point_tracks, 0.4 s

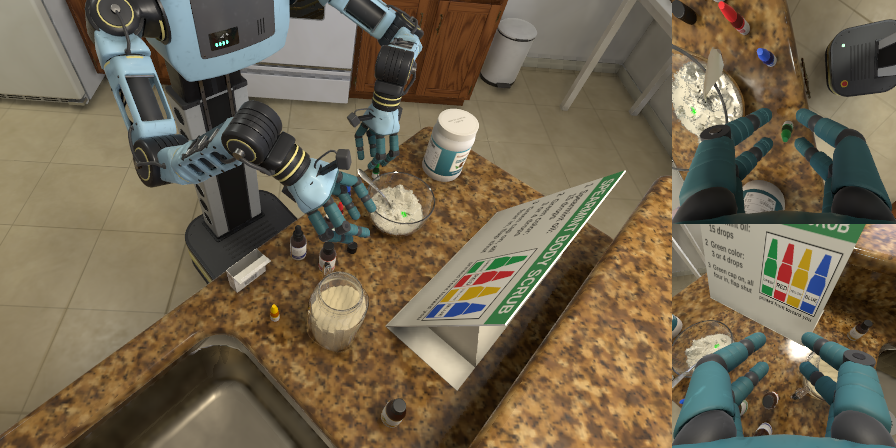R 36 -4 690, 70 56 45, -24 77 -60, 36, tips 19 -26 131, 19 26 131, -19 26 131, -19 -26 131. L 87 -156 990, -14 74 66, -52 -62 59, 24, tips 18 20 131, 19 -20 131, -19 -20 131, -19 20 131. Base. Camera 1681, 7 -60 -80
0: (303.5, 176.0, 0.636)
1: (360.2, 208.1, 0.707)
2: (353.2, 234.2, 0.673)
3: (0.019, -0.026, 0.131)
4: (0.019, 0.026, 0.131)
5: (-0.019, 0.026, 0.131)
6: (-0.019, -0.026, 0.131)
10: (382.6, 110.2, 0.911)
11: (366.5, 152.0, 1.003)
12: (377.2, 161.9, 0.978)
13: (0.018, 0.020, 0.131)
14: (0.019, -0.020, 0.131)
15: (-0.019, -0.020, 0.131)
16: (-0.019, 0.020, 0.131)
base: (0.000, 0.000, 0.000)

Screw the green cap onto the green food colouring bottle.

0: (302.8, 175.6, 0.636)
1: (359.6, 207.6, 0.707)
2: (352.6, 233.8, 0.673)
5: (-0.019, 0.025, 0.131)
10: (378.9, 115.9, 0.893)
11: (366.2, 150.7, 1.000)
12: (375.5, 162.8, 0.978)
